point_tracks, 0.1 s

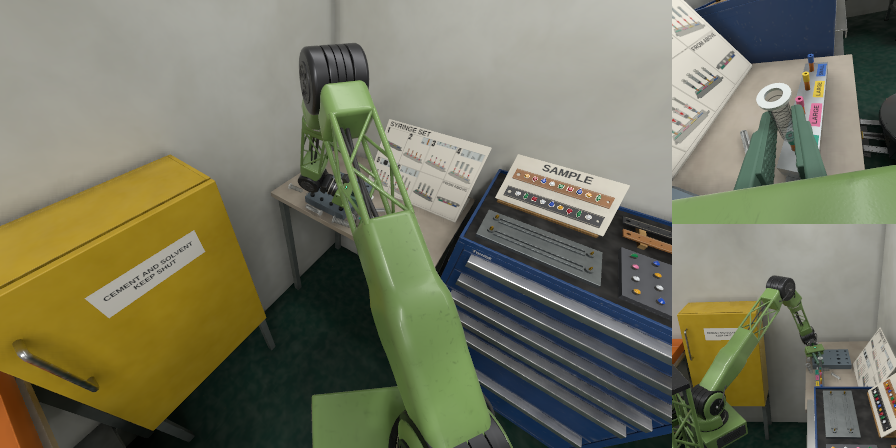R 131 -69 1001, 90 43 3, -29 66 -69, 18. Base. Head -5 44. Camera 742, 0 -72 -69
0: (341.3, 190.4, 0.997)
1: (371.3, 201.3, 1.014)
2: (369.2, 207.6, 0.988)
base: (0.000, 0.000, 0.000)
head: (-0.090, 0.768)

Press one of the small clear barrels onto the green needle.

0: (341.4, 190.2, 0.997)
1: (370.8, 202.9, 1.008)
2: (369.7, 206.2, 0.994)
